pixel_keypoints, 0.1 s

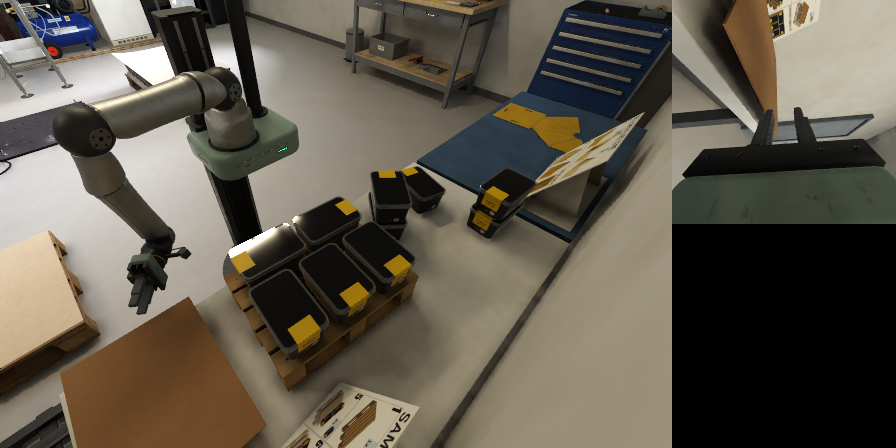R -485 200 736, 15 72 -68, -1 -68 -73, 28. Base. Camera 1484, 0 -69 -73

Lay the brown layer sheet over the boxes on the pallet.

R318569525311634527301620528 B500500500
